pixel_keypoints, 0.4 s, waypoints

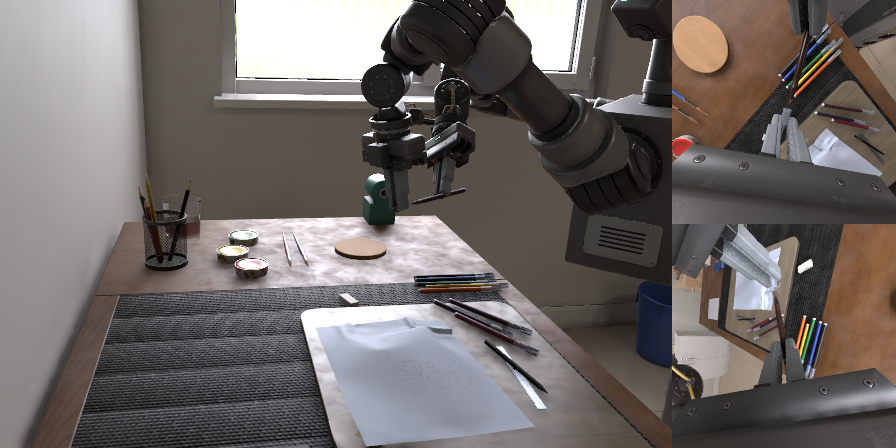R 198 -64 1199, -17 87 -47, -53 32 78, 7. L 110 -38 1125, 13 93 35, 64 19 -74, 9. Camera 469, 4 -95 -31

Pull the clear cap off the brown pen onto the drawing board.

R610396502599477519592479515 L544422439551525451539523440
